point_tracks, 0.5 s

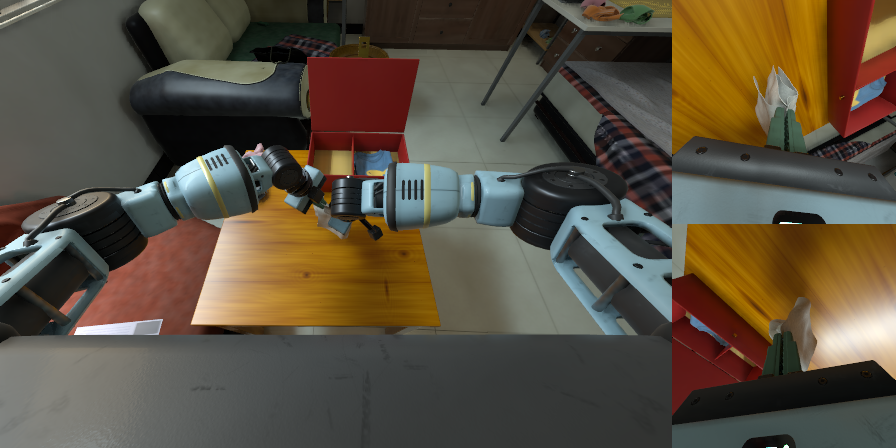R 31 -21 637, 3 12 99, -51 86 -9, 2. L -44 -61 661, 35 28 90, 51 -86 7, 3. Base. Head 0 58. Camera 1218, 0 -53 -85
0: (347.0, 207.6, 0.518)
1: (348.0, 212.2, 0.638)
2: (344.1, 218.8, 0.637)
10: (300.5, 184.8, 0.554)
11: (322.2, 199.2, 0.662)
12: (318.2, 205.7, 0.660)
base: (0.000, 0.000, 0.000)
head: (-0.001, 1.014)

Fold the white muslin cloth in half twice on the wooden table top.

0: (354.1, 207.8, 0.539)
1: (350.8, 202.2, 0.657)
2: (348.4, 209.5, 0.659)
10: (302.2, 194.3, 0.559)
11: (321.8, 195.4, 0.671)
12: (319.7, 202.3, 0.674)
